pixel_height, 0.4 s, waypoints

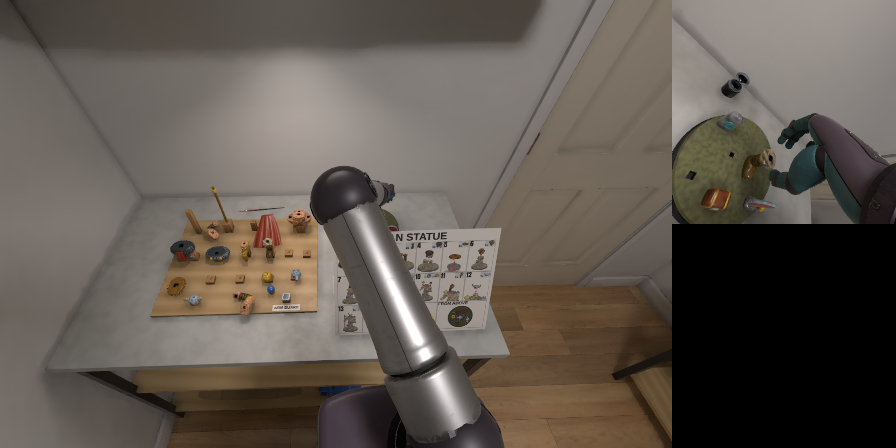R 154 723 715, 31 95 10, 8 -13 99, 41, tips 15 19 124, 24 75 126, 6 75 125, -10 40 66, -21 39 60. Base. Camera 828, 0 75 66, 100 0 0

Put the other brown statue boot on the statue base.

R339213126494506503500t500500500i500500500m500500500r500500500l500500500 B500500500
